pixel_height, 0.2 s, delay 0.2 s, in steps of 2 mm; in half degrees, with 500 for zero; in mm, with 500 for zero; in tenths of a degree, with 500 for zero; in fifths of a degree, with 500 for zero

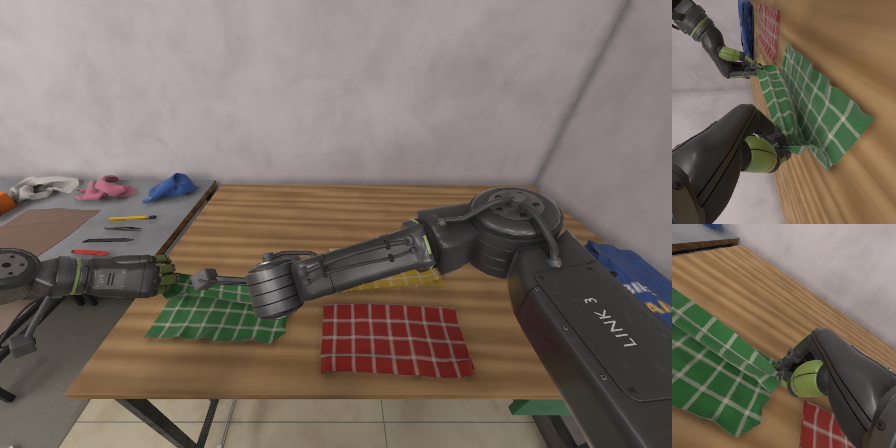R -118 436 347, -14 98 15, 1 -15 99, 0, tips 15 47 123, 23 53 126, 3 48 126, -12 47 122, -28 49 109. L -363 432 369, 5 71 70, -100 -1 8, 0, tips 12 -46 123, 22 -49 125, 5 -53 127, -13 -47 122, -28 -49 109. Base. Head 0 36. Camera 1293, 0 60 80, 100 0 0

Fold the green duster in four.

R275311416506500500500t507534478i496473486m502488493r500500500l500500500 L160300419503500500500t509463476i496522488m500517491r500500500l500500500 B500500500 E500501
